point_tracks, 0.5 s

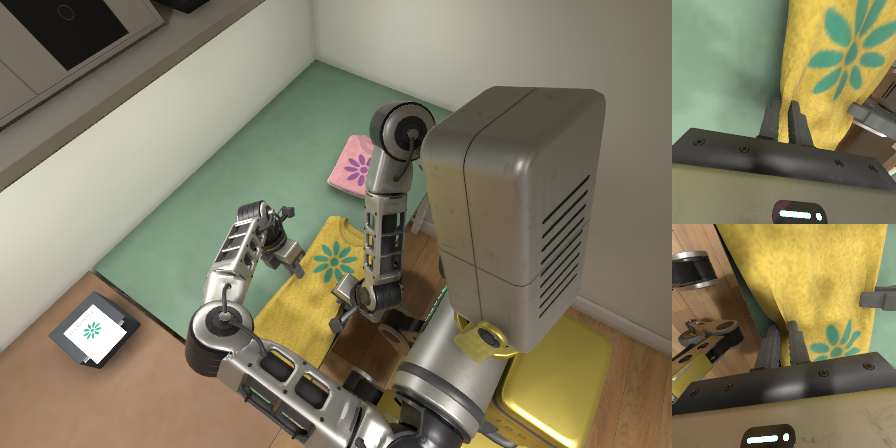R 21 187 816, -30 29 91, -78 -62 -6, 13. L -99 120 858, 33 65 68, 77 23 -60, 12. Base. Camera 1595, -2 -51 -86
0: (362.6, 296.3, 0.707)
1: (349.3, 305.4, 0.817)
2: (338.5, 296.9, 0.815)
10: (273.9, 241.7, 0.776)
11: (300.2, 272.8, 0.849)
12: (291.2, 268.7, 0.868)
base: (0.000, 0.000, 0.000)

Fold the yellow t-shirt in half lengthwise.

0: (361.4, 296.3, 0.711)
1: (345.6, 303.4, 0.820)
2: (338.0, 297.3, 0.818)
10: (274.6, 243.1, 0.780)
11: (300.8, 273.8, 0.852)
12: (294.1, 270.9, 0.867)
